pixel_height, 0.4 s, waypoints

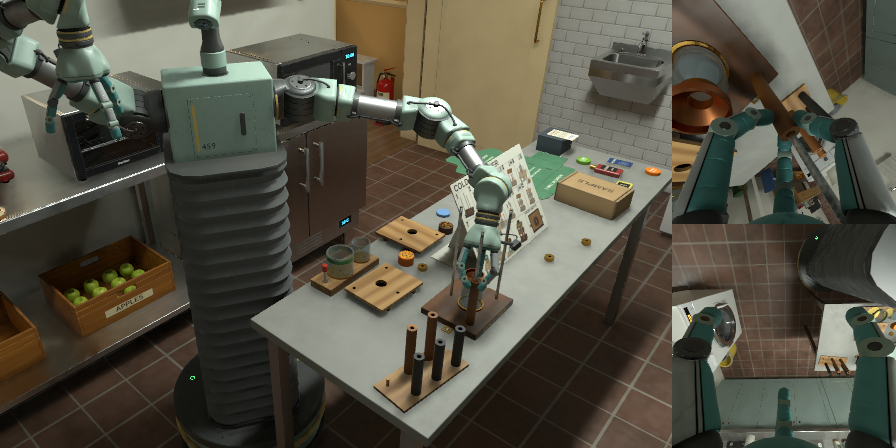R -478 395 1072, 0 100 0, 96 0 28, 142, tips 0 -82 147, 71 41 147, -71 41 147. L 342 856 1154, -19 86 -47, 64 -26 -73, 23, tips 0 20 147, 19 -11 146, -15 -7 147. Base. Camera 1001, 0 51 86, 100 1 0

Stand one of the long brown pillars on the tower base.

R094121607 L474283146500500500515t500507500i506497500m492495500 B500500500
